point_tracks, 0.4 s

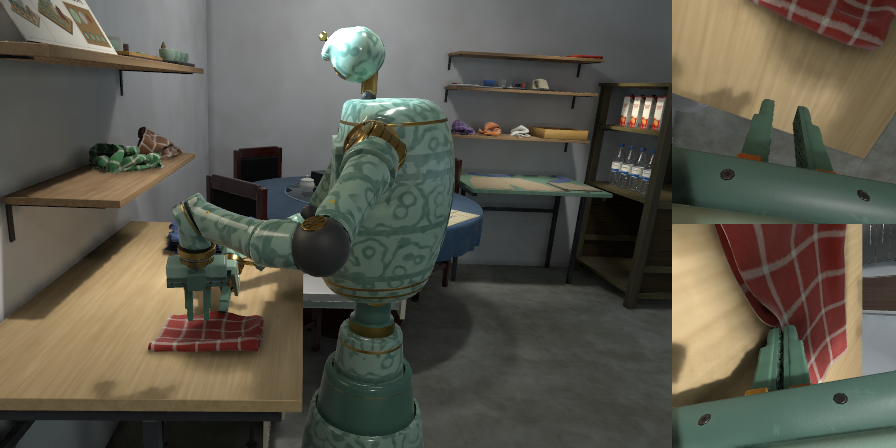R -291 221 1320, -2 78 -62, 6 -62 -78, 2. L -277 179 1028, -8 92 39, 98 0 22, 20. Base. Camera 1397, 5 -96 -26
0: (229.3, 269.7, 1.395)
1: (222.8, 310.7, 1.329)
2: (221.8, 306.4, 1.311)
10: (196.1, 259.1, 0.981)
11: (207.8, 311.7, 1.032)
12: (187.2, 312.6, 1.023)
base: (0.000, 0.000, 0.000)

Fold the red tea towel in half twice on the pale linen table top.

0: (228.9, 266.0, 1.389)
1: (222.5, 307.5, 1.326)
2: (221.6, 303.8, 1.309)
10: (196.0, 259.1, 0.981)
11: (207.7, 311.7, 1.032)
12: (187.1, 312.6, 1.023)
